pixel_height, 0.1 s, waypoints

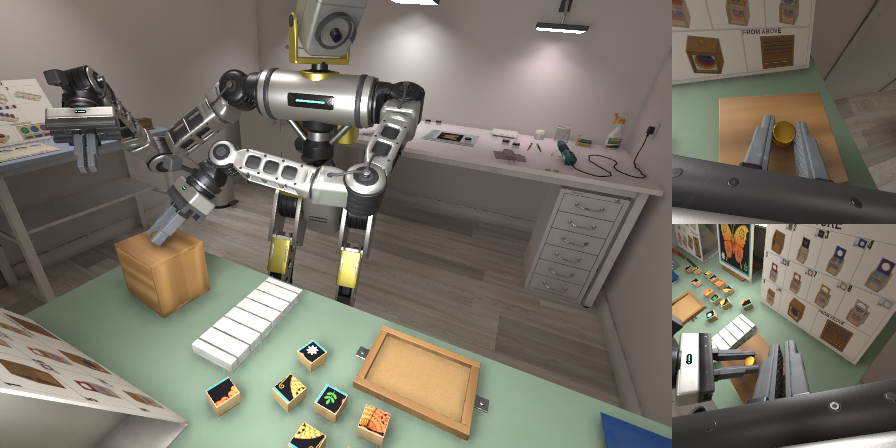R -450 221 609, 35 57 -74, -90 0 -43, 5. L -341 356 591, -61 64 -47, -60 0 80, 23. Base. Camera 501, 2 47 88, 100 -5 0

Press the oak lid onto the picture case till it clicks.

R086163280500500500503 L156234144500500500529 B500500500
